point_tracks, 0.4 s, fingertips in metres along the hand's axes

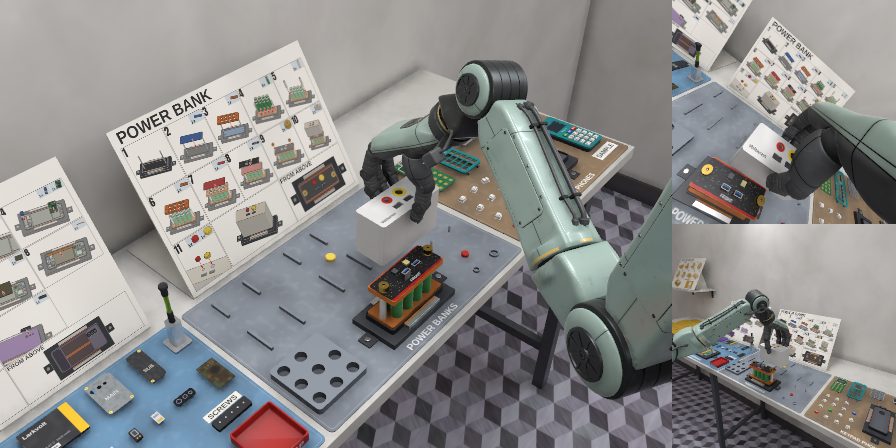R 94 -34 1088, 2 76 64, -74 -42 53, 51, tips 21 20 149, 27 90 150, 5 90 150, -17 90 146. Base. Camera 1665, -3 -77 -64
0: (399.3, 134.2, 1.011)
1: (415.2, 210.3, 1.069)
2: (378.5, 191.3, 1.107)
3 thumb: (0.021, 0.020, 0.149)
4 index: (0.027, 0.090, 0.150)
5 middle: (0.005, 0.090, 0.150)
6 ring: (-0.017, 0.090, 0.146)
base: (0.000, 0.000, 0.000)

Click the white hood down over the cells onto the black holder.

0: (410.9, 148.4, 0.964)
1: (423.2, 225.6, 1.025)
2: (392.3, 209.7, 1.055)
3 thumb: (0.021, 0.059, 0.138)
4 index: (0.027, 0.068, 0.145)
5 middle: (0.006, 0.078, 0.147)
6 ring: (-0.016, 0.085, 0.145)
